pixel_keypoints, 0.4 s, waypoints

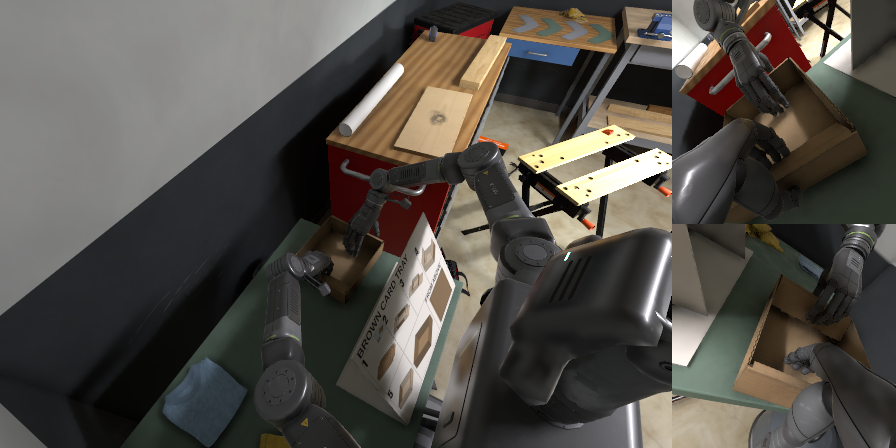R 101 66 1087, 7 72 69, -71 52 -48, 96, tips 15 -12 123, 21 106 124, 4 106 125, -13 107 122, -28 105 102. L -43 167 977, 5 61 79, -54 68 -49, 39, tips 15 -21 124, 21 -75 125, 4 -76 125, -13 -73 121, -28 -75 109. Base. Camera 1689, -2 -65 -76

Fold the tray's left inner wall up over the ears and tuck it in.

R528492505540516504518545507i499500500m499495502r500500500l500500500 L480551502480590506488575497t501495500i500503500m500504500r500500500l500504500 B500500500
